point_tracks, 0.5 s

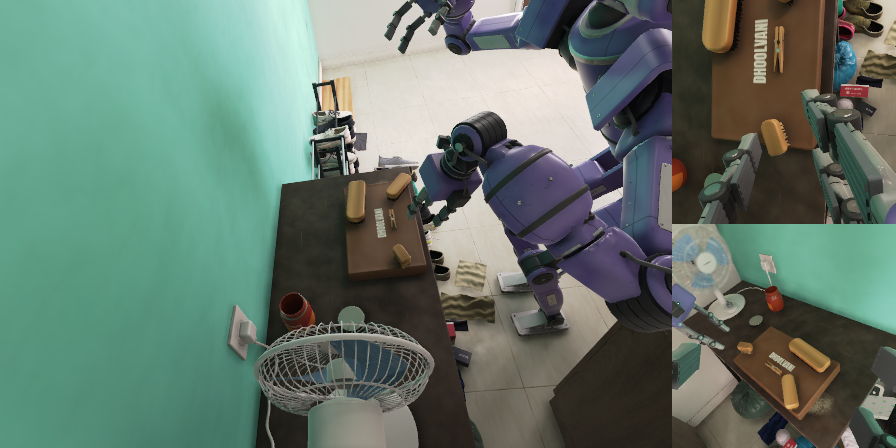R 189 -460 916, -44 90 -4, -49 -21 84, 128. L 198 -31 826, -16 46 87, 96 -15 25, 44. Camera 826, -16 -64 -75
0: (431.7, -3.5, 0.920)
1: (432.0, 31.7, 0.854)
2: (392.3, 44.4, 0.978)
10: (445.2, 179.2, 0.722)
11: (435.4, 207.4, 0.834)
12: (410.0, 211.3, 0.819)

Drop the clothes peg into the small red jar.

0: (431.5, -3.5, 0.921)
1: (432.0, 31.5, 0.854)
2: (392.2, 44.5, 0.979)
10: (401.1, 168.6, 0.842)
11: (411.7, 200.9, 0.936)
12: (386.7, 204.1, 0.938)
